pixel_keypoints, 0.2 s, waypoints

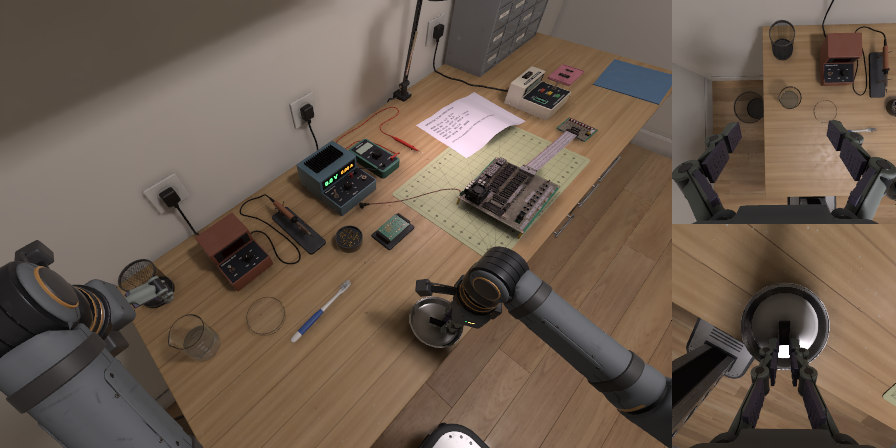R 232 203 688, -4 56 83, 26 -79 55, 13. L -288 138 461, -20 30 93, 73 -59 35, 106. Camera 730, -9 -59 -80

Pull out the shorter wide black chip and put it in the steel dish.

R633613500611664492613628507 L247644500333604500247698500
